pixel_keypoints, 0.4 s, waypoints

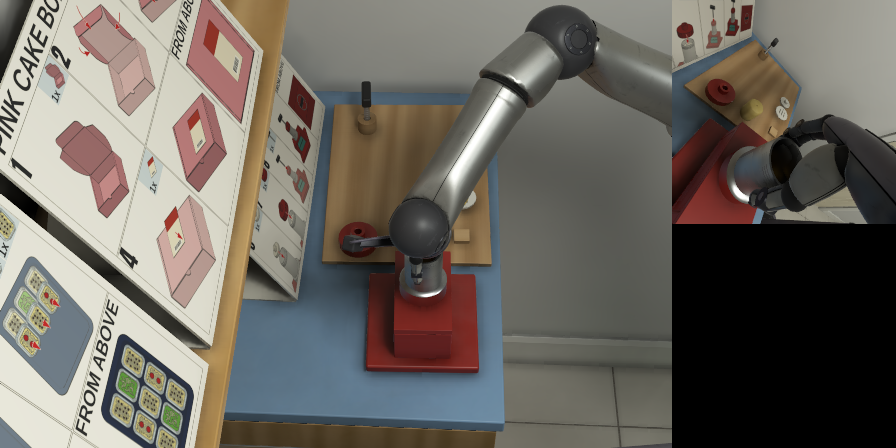R 118 45 1524, 5 65 76, 25 -74 62, 55, tips 12 5 105, 20 73 105, 5 73 106, -9 34 55. Base. Camera 1352, -4 -65 -76

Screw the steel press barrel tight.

R586460500603571503568526497t500500500i500500500m500501500r500500500 B500500500
